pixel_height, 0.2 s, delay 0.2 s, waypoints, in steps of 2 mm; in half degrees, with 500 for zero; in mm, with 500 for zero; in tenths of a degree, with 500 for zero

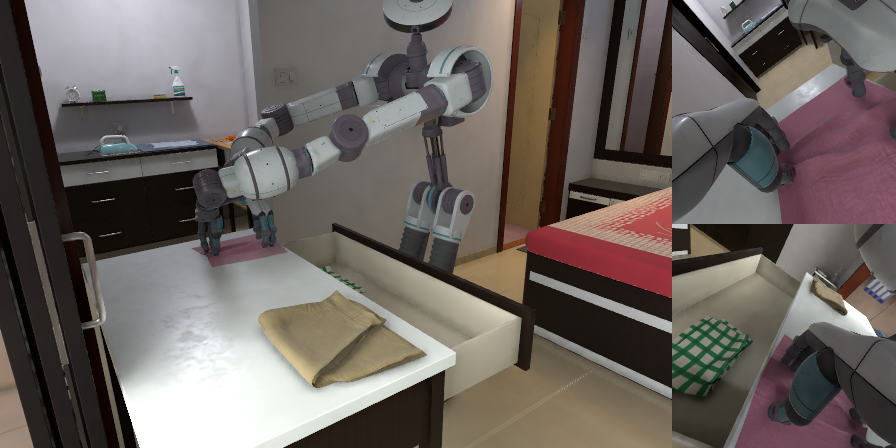R -263 514 1494, 0 100 0, 52 0 -86, 69, tips 21 15 153, 30 106 154, 6 102 154. L -412 514 1407, 0 100 0, 52 0 -85, 26, tips 22 -36 152, 30 -83 154, 6 -83 154. Base. Camera 1394, -1 30 95, 100 3 0

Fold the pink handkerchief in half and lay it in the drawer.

R263237439501500500496t499503500i500494500m500502501 L212248439499501500499t499500500i500501500m500501500 B500500500
